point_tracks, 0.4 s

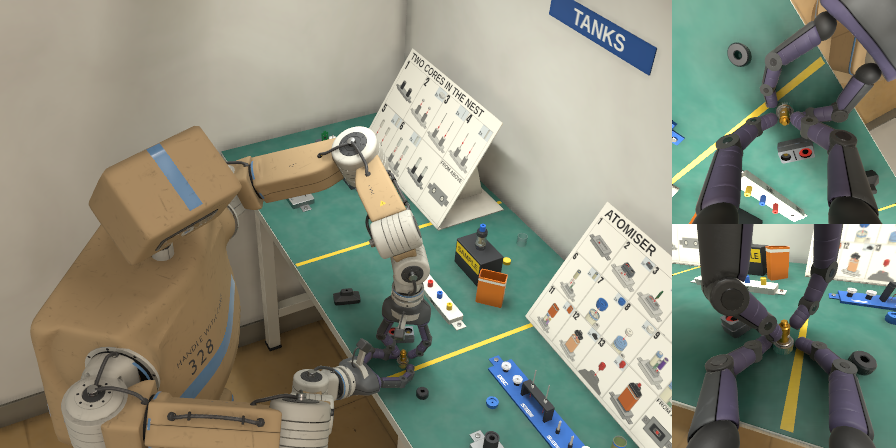R 130 277 1603, 75 -12 65, 61 49 -62, 27, tips 0 -23 147, 0 21 147. L 135 252 1587, 1 78 62, -98 -12 17, 14, tips 0 15 146, 0 -15 146. Base. Camera 1227, -1 -78 -62
0: (355.5, 376.1, 1.526)
1: (392.0, 354.4, 1.618)
2: (407.6, 368.5, 1.588)
3: (0.000, -0.023, 0.147)
4: (0.000, 0.021, 0.147)
10: (405.7, 306.8, 1.513)
11: (394.3, 349.1, 1.590)
12: (411.4, 351.6, 1.584)
13: (0.000, 0.015, 0.146)
14: (0.000, -0.015, 0.146)
base: (0.000, 0.000, 0.000)

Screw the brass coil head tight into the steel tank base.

0: (355.5, 376.5, 1.525)
1: (395.5, 357.9, 1.611)
2: (404.0, 365.6, 1.595)
3: (0.000, -0.017, 0.146)
4: (0.000, 0.014, 0.147)
10: (405.3, 306.9, 1.513)
11: (397.5, 349.6, 1.589)
12: (407.5, 351.1, 1.586)
13: (0.000, 0.012, 0.145)
14: (0.000, -0.009, 0.145)
